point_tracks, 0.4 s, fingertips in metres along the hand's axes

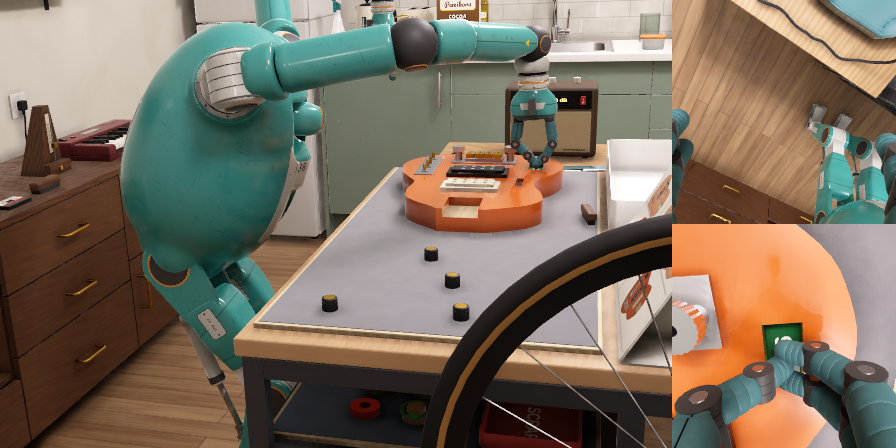R 404 -128 1740, 9 96 27, 95 -1 -30, 0, tips 0 -2 143, 12 2 144, -12 2 144. L 125 -393 2209, 4 96 29, 22 27 -94, 126, tips 0 75 145, 12 -74 147, -12 -74 147. Base. Camera 1324, -4 -96 -29
0: (532.7, 101.1, 1.707)
1: (529.3, 160.2, 1.743)
2: (539.4, 159.9, 1.737)
3 thumb: (0.000, -0.002, 0.143)
4 index: (0.012, 0.002, 0.144)
5 middle: (-0.012, 0.002, 0.144)
10: (382.1, 22.6, 2.175)
11: (391.4, 73.4, 2.141)
12: (375.9, 67.5, 2.277)
13 thumb: (0.000, 0.075, 0.145)
14 index: (0.012, -0.074, 0.147)
15 middle: (-0.012, -0.074, 0.147)
base: (0.000, 0.000, 0.000)

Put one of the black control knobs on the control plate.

0: (515.5, 88.1, 1.628)
1: (505.4, 150.5, 1.668)
2: (530.0, 149.7, 1.654)
3 thumb: (0.000, -0.025, 0.146)
4 index: (0.012, 0.024, 0.146)
5 middle: (-0.012, 0.024, 0.147)
10: (381.7, 22.4, 2.174)
11: (391.1, 73.1, 2.140)
12: (375.7, 67.2, 2.277)
